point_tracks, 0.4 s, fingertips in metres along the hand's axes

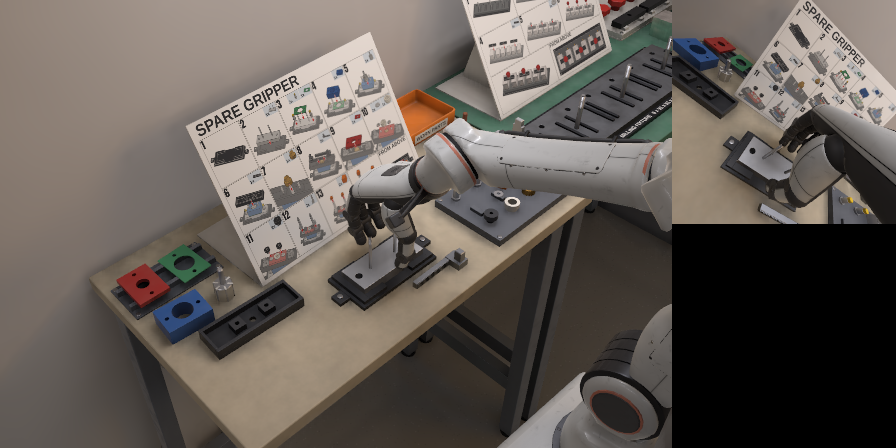R 78 37 1272, 6 72 69, -68 -48 55, 66, tips 22 23 177, 29 110 178, 5 110 178, -18 111 173, -39 114 155. Base. Camera 942, -4 -74 -67
0: (380.1, 192.2, 1.188)
1: (399.6, 258.2, 1.248)
2: (363.4, 232.6, 1.296)
3 thumb: (0.022, 0.023, 0.177)
4 index: (0.029, 0.110, 0.178)
5 middle: (0.005, 0.110, 0.178)
6 ring: (-0.018, 0.111, 0.173)
7 little: (-0.039, 0.114, 0.155)
base: (0.000, 0.000, 0.000)

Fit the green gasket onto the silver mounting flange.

0: (380.2, 167.1, 1.154)
1: (400.4, 236.2, 1.214)
2: (363.1, 210.8, 1.262)
3 thumb: (0.021, 0.023, 0.177)
4 index: (0.029, 0.111, 0.178)
6 ring: (-0.018, 0.110, 0.173)
